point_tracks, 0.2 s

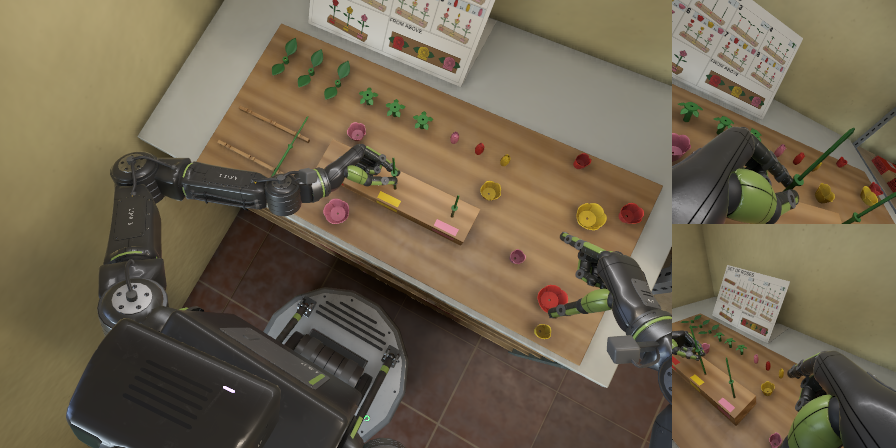R 344 77 700, -38 2 92, 20 -97 10, 72, tips 15 -12 123, 16 105 124, 6 44 74, -10 40 66, -22 39 60. L 113 -98 921, 94 30 16, -26 94 -23, 0, tips 15 -38 125, 17 -54 126, 6 -44 70, -10 -41 62, -22 -40 56. Base. Camera 1017, -14 -21 -97
0: (639.2, 281.2, 0.589)
1: (556.2, 303.3, 0.695)
2: (565.3, 244.0, 0.705)
3: (0.015, -0.012, 0.123)
4: (0.016, 0.105, 0.124)
5: (0.006, 0.044, 0.074)
6: (-0.010, 0.040, 0.066)
7: (-0.022, 0.039, 0.060)
10: (335.1, 154.8, 0.902)
11: (390.1, 178.9, 0.919)
12: (392.4, 169.8, 0.924)
13: (0.015, -0.038, 0.125)
14: (0.017, -0.054, 0.126)
15: (0.006, -0.044, 0.070)
16: (-0.010, -0.041, 0.062)
17: (-0.022, -0.040, 0.056)
base: (0.000, 0.000, 0.000)

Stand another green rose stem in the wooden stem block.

0: (639.1, 281.3, 0.589)
1: (556.2, 303.4, 0.695)
2: (565.2, 244.1, 0.705)
4: (0.016, 0.106, 0.124)
7: (-0.021, 0.039, 0.059)
10: (335.4, 155.5, 0.906)
11: (390.1, 179.5, 0.923)
12: (392.5, 170.4, 0.928)
13: (0.016, -0.043, 0.123)
14: (0.017, -0.049, 0.124)
17: (-0.021, -0.040, 0.057)
